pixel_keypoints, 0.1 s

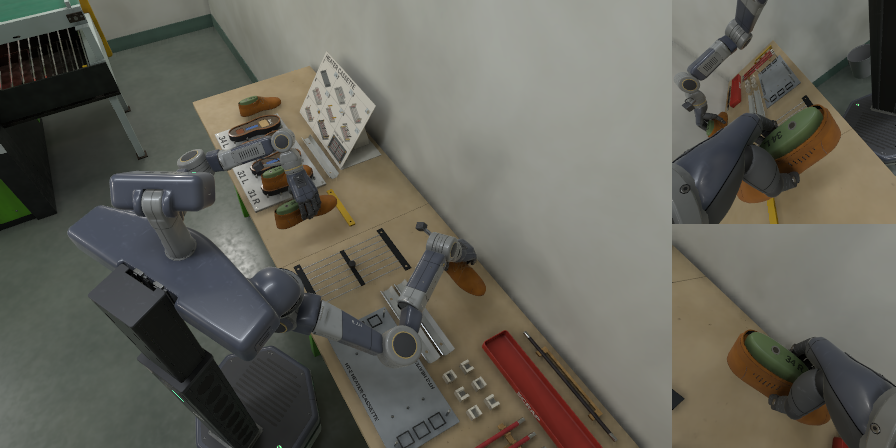R 370 122 1390, 2 61 79, 80 -49 36, 43, tips 16 18 124, 21 76 125, 4 76 125, -12 77 121, -27 88 110. L -112 -44 1428, 2 61 79, -49 -68 54, 43, tips 15 -16 124, 21 -74 125, 4 -74 125, -12 -75 122, -27 -76 109. Base. Camera 2129, -2 -61 -79

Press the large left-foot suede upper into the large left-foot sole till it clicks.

R623523499610562501621550497t501534490i499481496m499490498r500496499l500499500 L461441499462471496468485502t499466490i500518495m500511497r500505499l500501500 B505514494
